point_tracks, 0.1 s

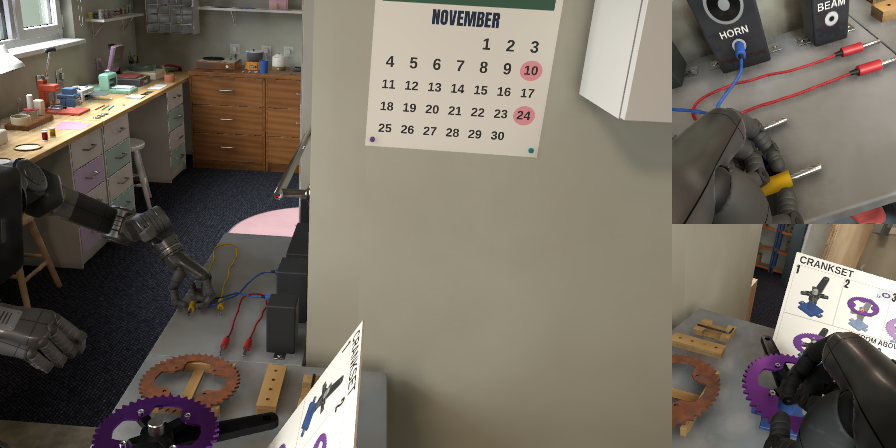R -404 200 981, 34 68 65, 94 -19 -29, 7, tips 17 31 106, 18 62 108, 6 44 74, -10 40 66, -22 39 60. L -332 199 1497, -4 100 -7, -100 -4 -1, 7, tips 17 -31 106, 18 -63 108, 6 -43 74, -10 -40 66, -21 -39 60. Base. Camera 1578, 4 -93 -36
0: (14.3, 308.3, 0.903)
1: (59.3, 357.3, 0.985)
2: (73.9, 355.0, 0.977)
3: (0.017, 0.031, 0.106)
4: (0.018, 0.062, 0.108)
5: (0.006, 0.044, 0.074)
6: (-0.010, 0.040, 0.066)
7: (-0.022, 0.039, 0.060)
10: (193.1, 257.3, 1.505)
11: (184.6, 309.4, 1.496)
12: (196.3, 309.8, 1.497)
13: (0.017, -0.031, 0.106)
14: (0.018, -0.063, 0.108)
15: (0.006, -0.043, 0.074)
16: (-0.010, -0.040, 0.066)
17: (-0.021, -0.039, 0.060)
base: (0.000, 0.000, 0.000)

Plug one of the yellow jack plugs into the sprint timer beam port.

0: (14.4, 308.3, 0.903)
1: (59.4, 357.3, 0.985)
2: (74.0, 355.0, 0.977)
6: (-0.010, 0.040, 0.065)
7: (-0.021, 0.039, 0.060)
10: (193.2, 257.5, 1.505)
11: (184.7, 309.6, 1.497)
12: (196.3, 310.0, 1.497)
14: (0.017, -0.062, 0.108)
15: (0.006, -0.044, 0.074)
16: (-0.009, -0.040, 0.066)
17: (-0.021, -0.039, 0.059)
